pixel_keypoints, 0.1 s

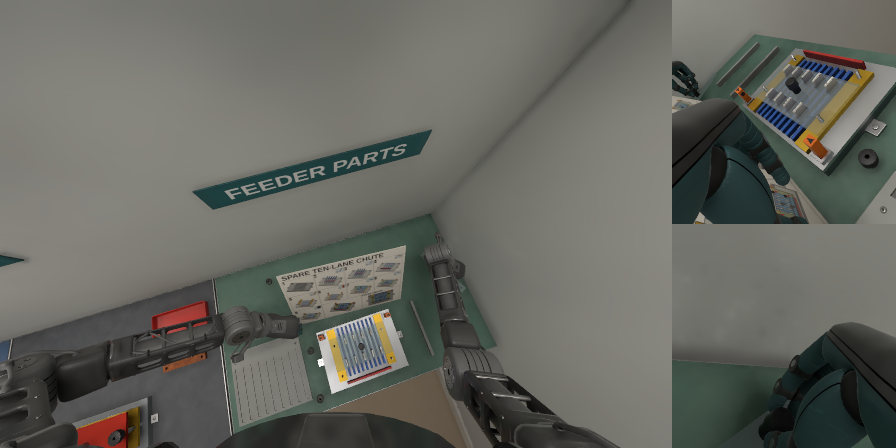R 442 186 945, 0 36 93, 95 28 -11, 14, tips 15 32 124, 24 61 125, 6 61 125, -10 40 63. L -150 349 779, 0 36 93, -100 -5 2, 18, tips 15 -24 124, 15 -70 126, 7 -44 74, -10 -40 66. Base. Head 0 69. Camera 992, 0 -36 -93

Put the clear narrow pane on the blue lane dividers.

R627555459609563463614566465t501513496i499493498m500495498r500500498 L447659500448654500462655500t500500500i500499500m500500500r500499500 B500500500 E500499
